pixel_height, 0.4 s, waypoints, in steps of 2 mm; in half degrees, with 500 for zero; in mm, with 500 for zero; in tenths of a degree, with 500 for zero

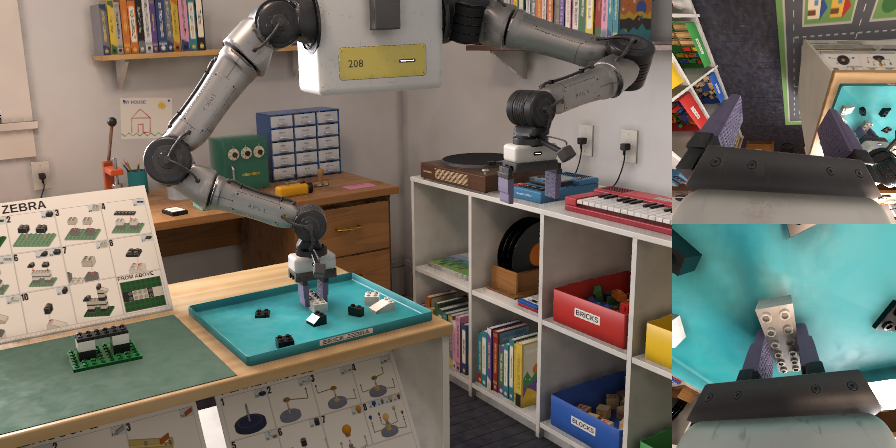R -73 577 1677, 0 100 -1, -93 0 -37, 30. L 380 340 1584, 0 100 0, -95 0 -31, 94. Base. Camera 1379, -1 24 97, 100 4 0

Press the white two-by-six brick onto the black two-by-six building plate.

R310289411500503500471
